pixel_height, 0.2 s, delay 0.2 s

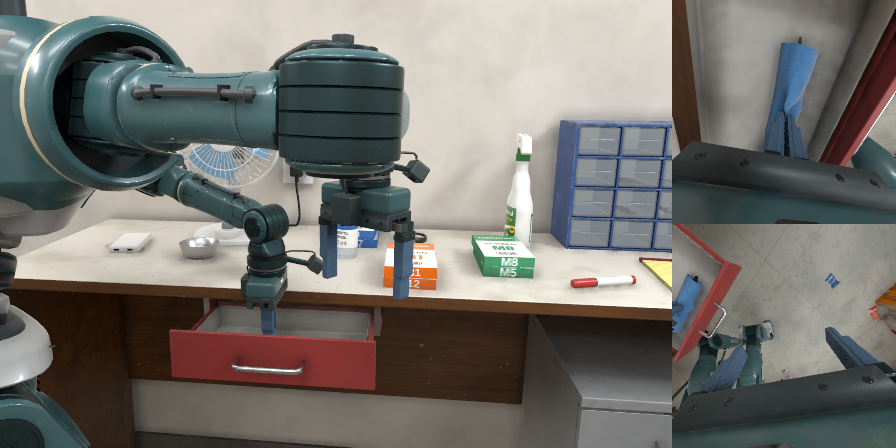R 37 232 719, 0 100 0, 72 0 -69, 110. L -117 425 977, 0 100 3, -13 3 -99, 3. Base. Camera 469, 0 22 98, 100 -1 0

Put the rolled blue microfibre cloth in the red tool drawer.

R362277238 L267341039498500500502 B500500500
